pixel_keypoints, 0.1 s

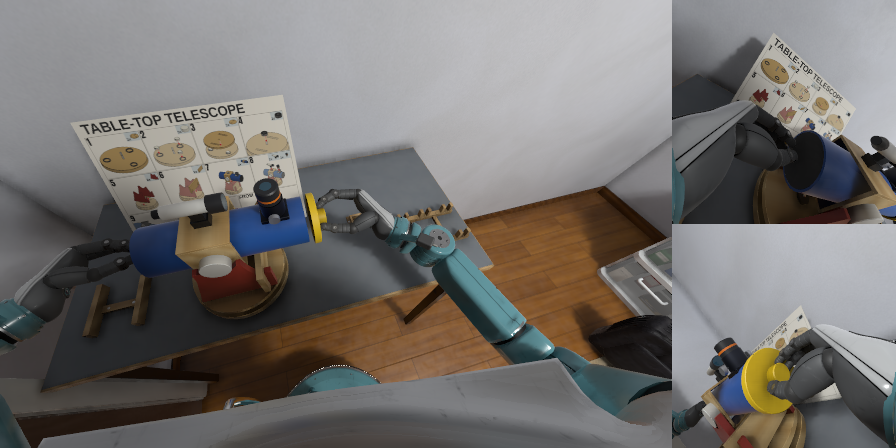R -24 -15 469, -97 21 -14, -25 -92 30, 24, tips 15 27 124, 24 66 125, 6 67 125. L -357 53 423, 88 -23 41, 46 63 -63, 3, tips 15 -38 124, 24 -55 125, 6 -56 125. Base. Camera 549, 0 -56 -83

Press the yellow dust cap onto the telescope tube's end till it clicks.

R541468497486496502482477492t501518495i499491497m500492497 L206576501300548505301538497t500500500i500499501m500500500 B500500500
